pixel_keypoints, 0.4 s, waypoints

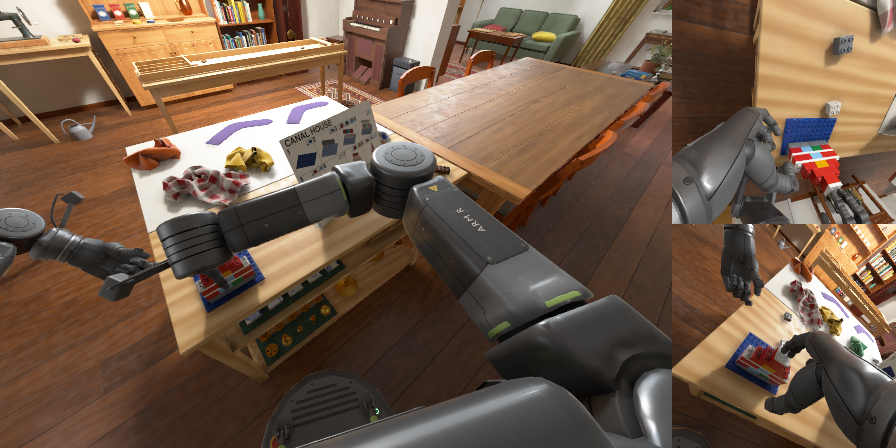R -257 96 482, -1 65 76, -61 -61 51, 76, tips 15 2 125, 24 93 126, 7 93 126, -10 40 66, -22 39 60. L -436 91 544, 96 19 18, 26 -49 -83, 28, tips 16 -17 107, 16 -76 108, 6 -43 74, -10 -40 66, -21 -39 60. Base. Head -13 46. Camera 587, 1 -66 -75

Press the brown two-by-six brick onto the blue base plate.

R351508484387586484372538487t500500500i499500500m499499499r500500501l500500500 L264542498316548493326561504t499500500i500500500m500500500r500500500l500500500 B500500500
